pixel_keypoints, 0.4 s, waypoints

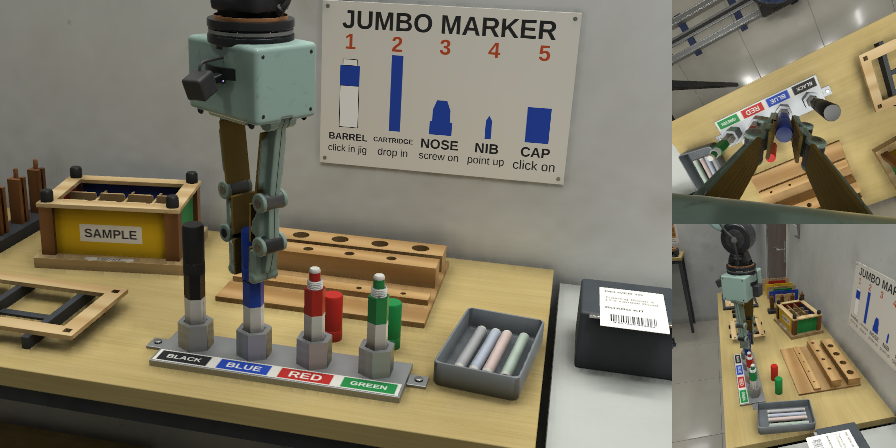R -93 35 1036, -2 94 33, -68 -26 69, 24. Camera 508, 2 -94 -33

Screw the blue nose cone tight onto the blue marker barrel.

R416390500419551506415541494
